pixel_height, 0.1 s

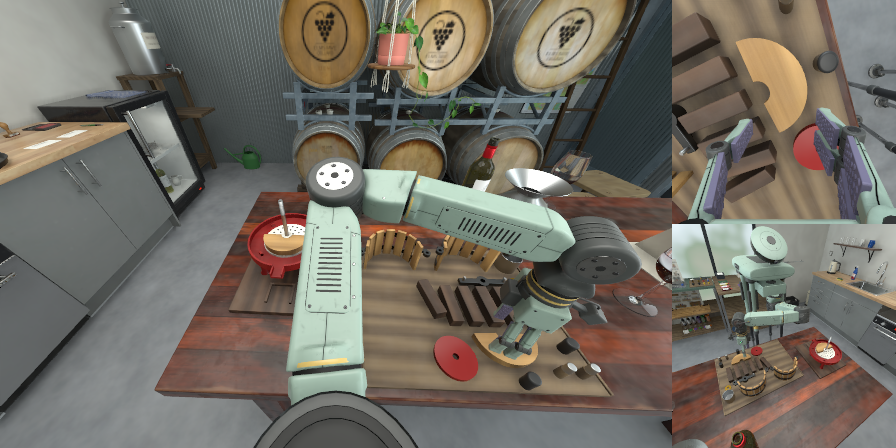R 344 466 214, 1 100 2, -42 2 -91, 68. Base. Head 0 40. Camera 555, 0 64 77, 100 0 0

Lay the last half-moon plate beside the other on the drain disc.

R501329089500500499500 B499491480
